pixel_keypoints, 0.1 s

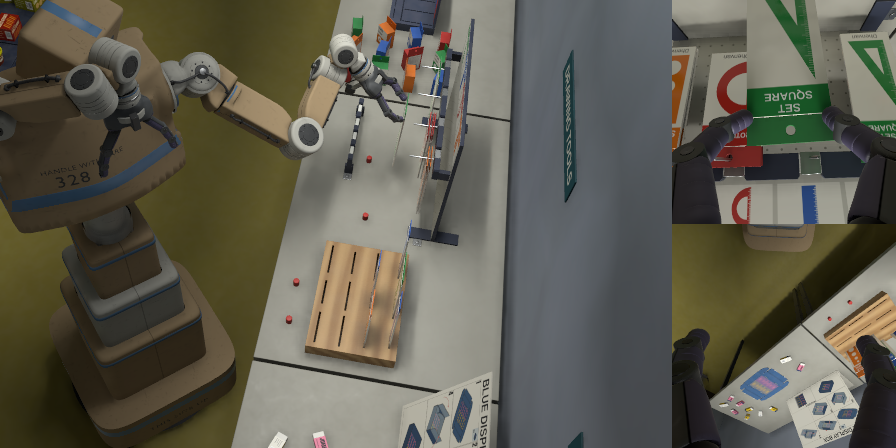R -387 -133 1518, -2 64 77, 84 -41 36, 126, tips 0 -74 146, 0 74 147. L 172 -308 2059, 65 52 55, 16 -80 57, 61, tips 0 42 146, 0 -36 147. Base. Camera 1729, 7 -57 -82

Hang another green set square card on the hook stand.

R292330500 L538262518567290516564316521t500490499i500515497 B500500500
